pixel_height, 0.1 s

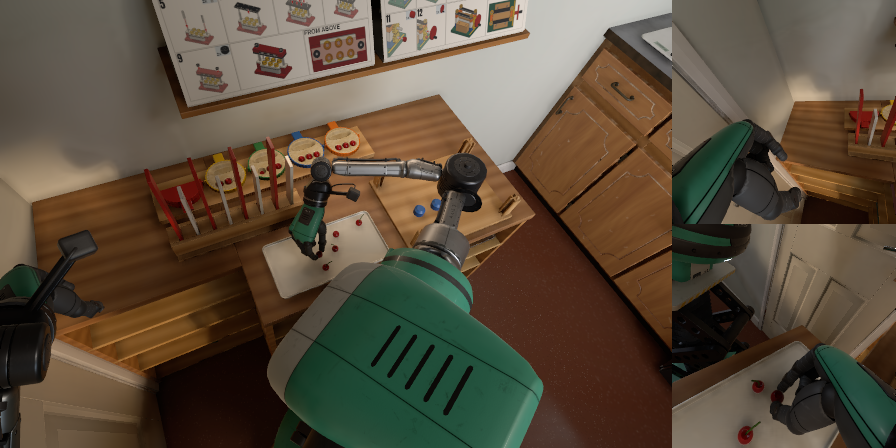R 34 882 429, 27 94 -20, -57 0 -82, 4, tips 15 33 124, 16 60 125, 7 44 69, -9 40 61, -21 39 55. L -302 521 173, 14 96 25, 87 0 -49, 23, tips 14 -20 124, 15 -73 125, 6 -43 74, -10 -40 66, -22 -39 59. Base. Camera 923, 8 86 50, 100 -9 0

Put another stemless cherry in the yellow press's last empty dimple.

R320241065500506500496t501506498i501493498m500500497r499501498l500501498 L078295402500500500501t500500500m500500500r500500500l500500500 B500500500
